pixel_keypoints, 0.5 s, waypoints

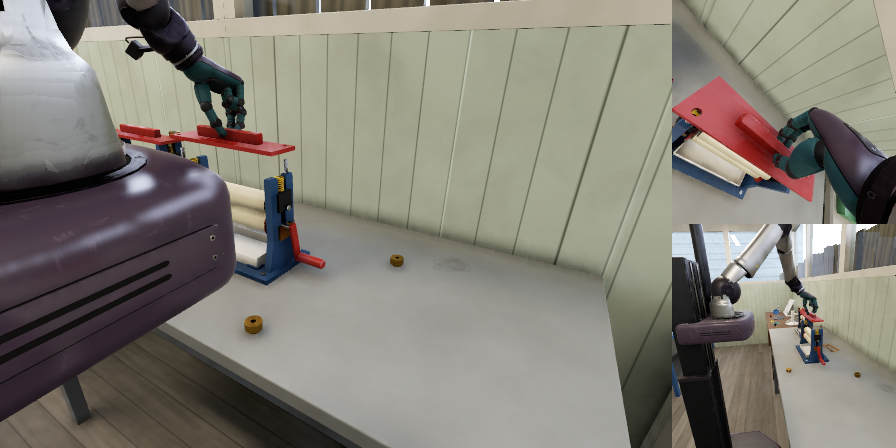R -220 -191 718, 20 94 27, 51 -33 79, 13, tips 16 33 124, 24 61 125, 7 61 125, -10 43 56, -22 42 51. Base. Camera 397, 2 -92 -40

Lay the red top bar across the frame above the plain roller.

R375270507389365514396363500t502518494i498491497m500491496r500500500l500500500 B500501500
